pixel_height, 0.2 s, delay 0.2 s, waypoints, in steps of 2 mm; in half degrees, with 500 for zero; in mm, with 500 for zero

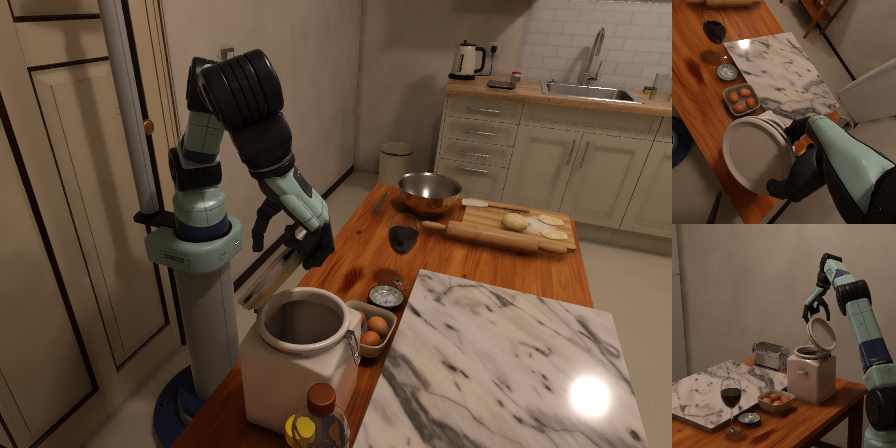R -65 334 529, -33 94 3, 94 33 7, 60, tips 15 10 124, 24 85 125, 6 85 125, -10 40 66, -22 39 59. Camera 1410, 2 48 88, 100 -3 0

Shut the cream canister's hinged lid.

R311273520482516534499t500500500i500499500m500500500r500500499l500500499
